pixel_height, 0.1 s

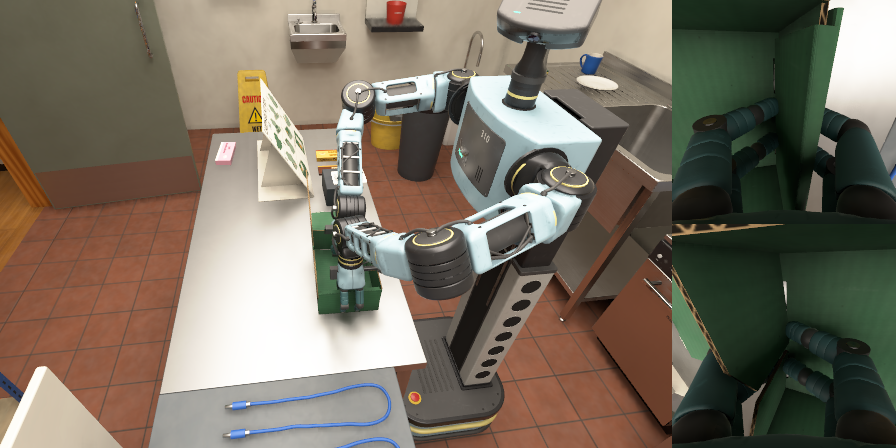R 28 815 824, -10 93 35, 8 36 -93, 0, tips 19 -6 130, 19 9 128, -19 6 125, -19 -10 127. L 53 808 603, 2 98 -19, 12 -19 -97, 4, tips 19 9 128, 19 -11 127, -19 -11 127, -19 8 129. Base. Camera 834, 2 66 75, 100 -2 0

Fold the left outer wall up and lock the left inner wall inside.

R338245016500500500500t500506498i500499500m500497499r500506498 L349304025519500502496t500487493i500521488m500521488r500471481 B500500500
